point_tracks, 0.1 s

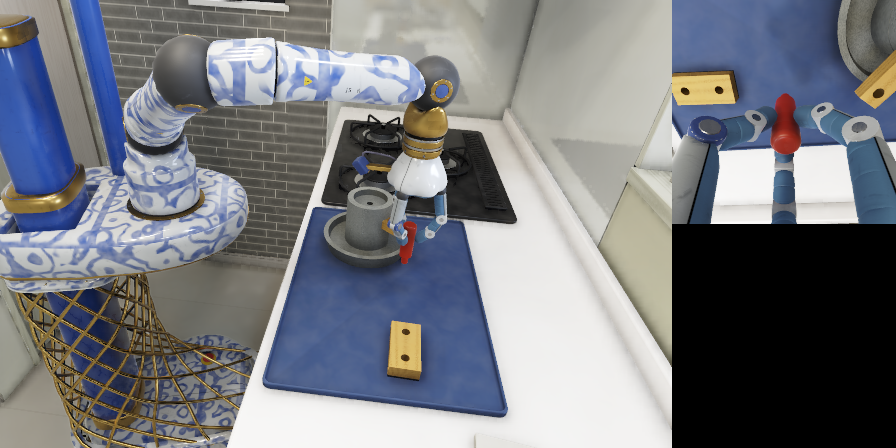R 122 16 764, -5 84 54, 65 -38 65, 18, tips 0 -15 146, 15 9 146, -15 9 146. Base. Camera 1429, 5 -84 -55
0: (417.6, 168.2, 0.699)
1: (401.1, 237.0, 0.751)
2: (413.3, 228.1, 0.776)
3: (0.000, -0.015, 0.146)
4: (0.015, 0.009, 0.146)
5: (-0.015, 0.009, 0.146)
base: (0.000, 0.000, 0.000)

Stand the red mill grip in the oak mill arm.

0: (415.2, 147.8, 0.730)
1: (401.6, 213.4, 0.788)
2: (408.8, 208.6, 0.803)
3: (0.000, -0.004, 0.141)
4: (0.002, 0.000, 0.139)
5: (-0.003, 0.002, 0.139)
